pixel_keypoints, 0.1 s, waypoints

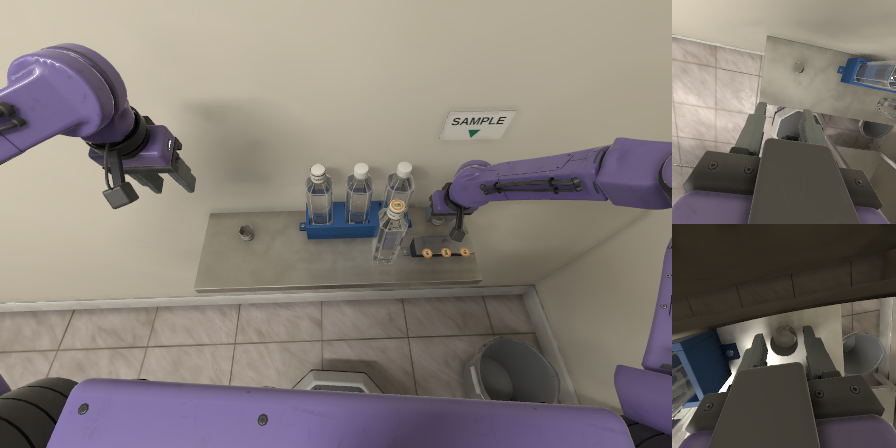R 274 -22 809, -1 28 96, 100 -3 2, 48. L -275 -69 516, 0 34 94, 100 -3 2, 44. Base. Head 3 59. Camera 705, 0 -52 -85

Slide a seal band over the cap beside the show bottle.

R619462500590487500613486500 L292376500356437501318438501 B500500500 E495499
